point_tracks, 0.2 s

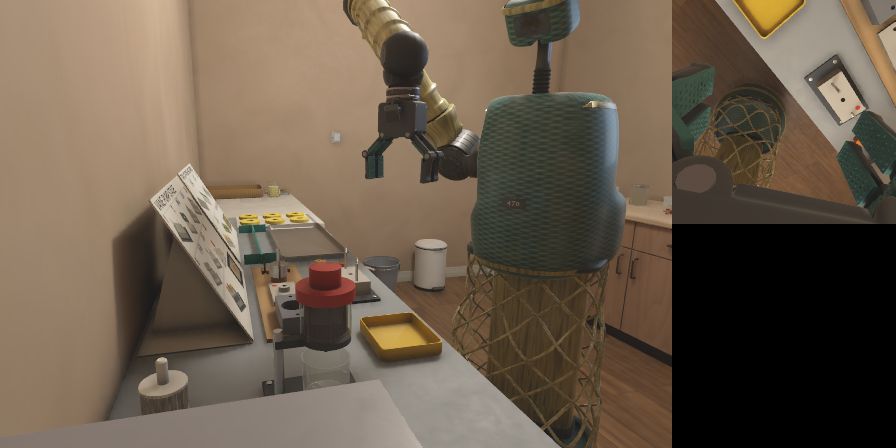R 127 -86 837, 0 98 21, -76 -13 63, 112. Base. Camera 365, 0 -98 -21
0: (401.3, 116.2, 0.813)
1: (429.9, 181.4, 0.796)
2: (372.0, 177.0, 0.879)
base: (0.000, 0.000, 0.000)

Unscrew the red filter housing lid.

0: (401.1, 116.3, 0.813)
1: (429.7, 181.5, 0.796)
2: (371.8, 177.1, 0.879)
